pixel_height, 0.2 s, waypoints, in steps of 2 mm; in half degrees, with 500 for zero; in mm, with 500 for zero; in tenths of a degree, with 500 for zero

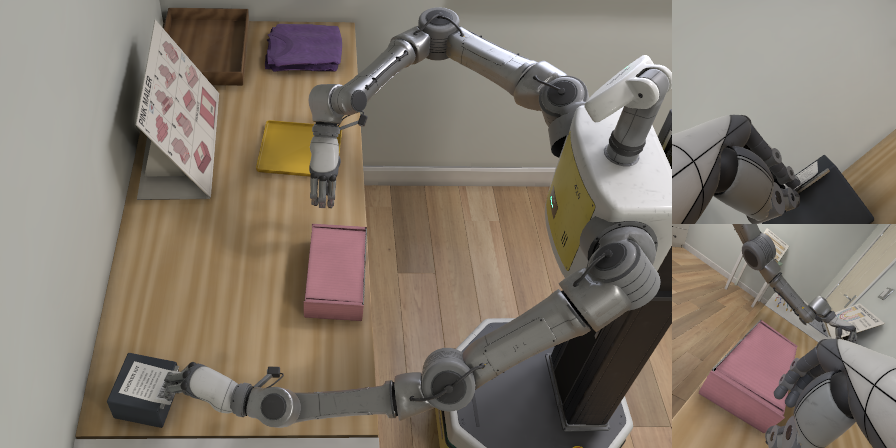R 21 1387 1268, -1 99 -14, -9 -14 -99, 30, tips 15 27 135, 25 74 135, 6 74 135, -11 74 132. L -285 1423 768, -72 67 19, 65 74 -17, 0, tips 17 -40 135, 25 -53 135, 6 -55 134, -11 -53 132. Base. Camera 2292, 2 76 65, 100 -3 0

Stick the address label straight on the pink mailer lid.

R327195452500500500499t500500499m500499500 L174381441500500500500t502481493i498508496m500502499r500503499 B500500500
